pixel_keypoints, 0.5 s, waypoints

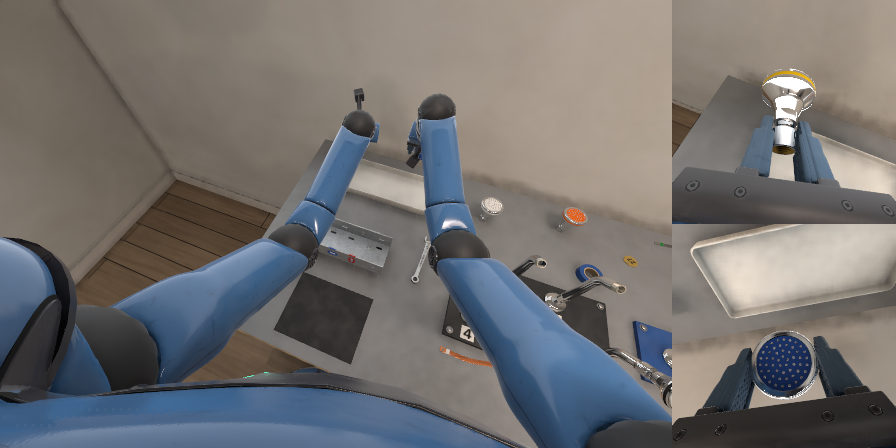R 256 -211 840, 17 14 97, -92 -32 21, 64. L 80 -273 873, 12 -23 97, 99 14 -9, 25. Base. Camera 794, 0 -55 -84

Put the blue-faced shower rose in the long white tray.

R581416636588438620566428615 L522411632529410616519409615 B500500500
